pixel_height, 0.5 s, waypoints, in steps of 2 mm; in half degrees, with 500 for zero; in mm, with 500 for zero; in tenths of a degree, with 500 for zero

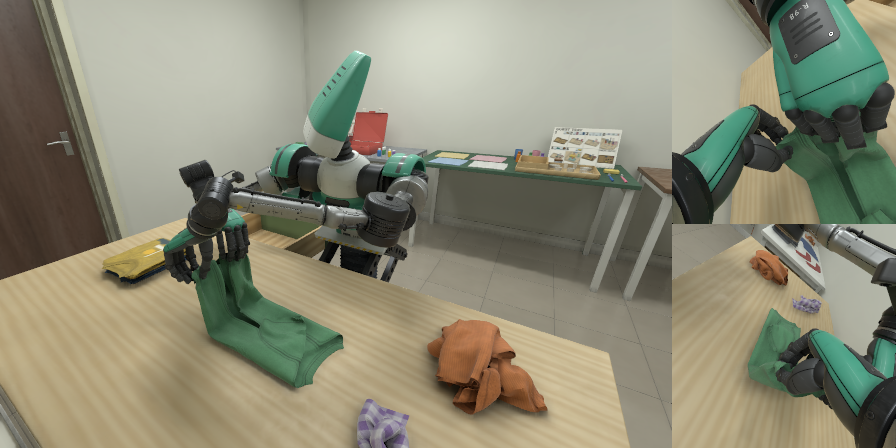R -247 362 688, 4 100 -4, 75 -6 -65, 0, tips 16 44 122, 21 56 125, 4 56 125, -12 52 122, -28 54 109. L -305 364 595, 1 100 1, 91 0 -41, 3, tips 16 -41 122, 21 -60 126, 4 -59 125, -13 -54 122, -28 -55 109. Base. Camera 1286, 0 38 92, 100 1 0

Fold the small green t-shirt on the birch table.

R258252473503500504501t501510496i500493497m500498499r500501500l500500500 L219274472503500504497t501489496i499510497m501504498r500500500l500500500 B500500500
